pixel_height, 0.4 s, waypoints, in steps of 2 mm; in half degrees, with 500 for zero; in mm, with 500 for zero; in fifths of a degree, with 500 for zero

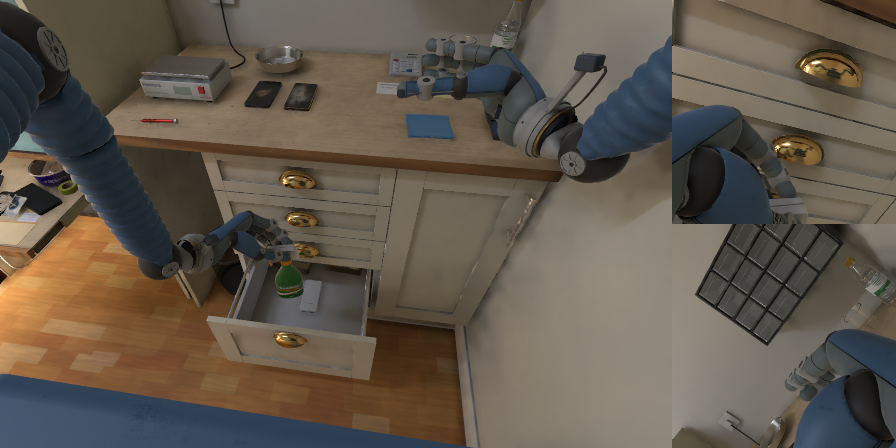R 162 265 648, -91 4 41, 41 -1 91, 154, tips 26 -17 196, 37 167 199, 7 168 200, -22 168 194. L -147 730 594, 75 66 5, 7 -1 -100, 18, tips 29 -60 199, 38 -104 198, 7 -103 196, -22 -116 194. Head 8 46. Camera 1180, 0 72 69, 100 0 0

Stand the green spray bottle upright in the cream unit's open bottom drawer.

R423068457500500500500 L285276165501499501485t499473491i500512496m501511496r500500500
